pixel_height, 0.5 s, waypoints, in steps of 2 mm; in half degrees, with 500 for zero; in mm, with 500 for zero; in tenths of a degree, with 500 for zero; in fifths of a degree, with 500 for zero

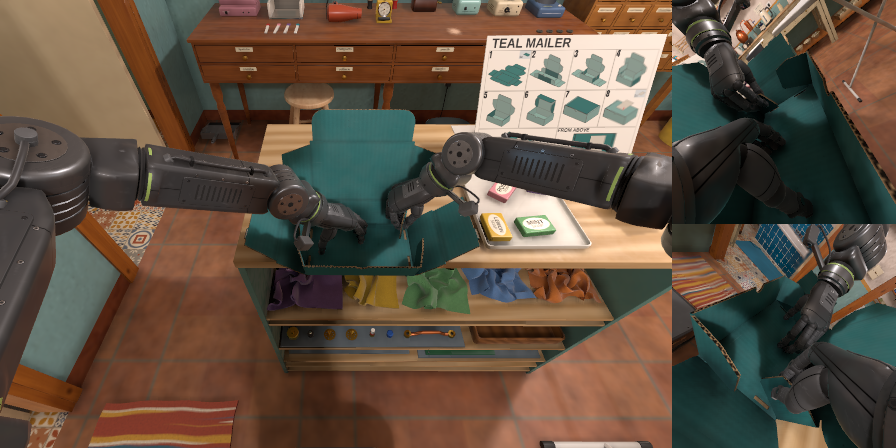R 138 504 421, 11 99 9, -99 10 4, 0, tips 15 35 103, 17 45 105, 4 42 103, -10 38 101, -23 40 91. L 11 532 390, 1 100 1, -94 1 -35, 74, tips 13 4 105, 17 -81 105, 3 -84 105, -11 -82 102, -23 -82 89. Base. Head 0 50. Camera 1376, 0 77 64, 100 0 0

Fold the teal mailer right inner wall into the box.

R400230431509499501500t503538472i498472483m501491495r500499500l500500499 L339246418498500503484t500498500m500507502r500500500l500500500 B500500500
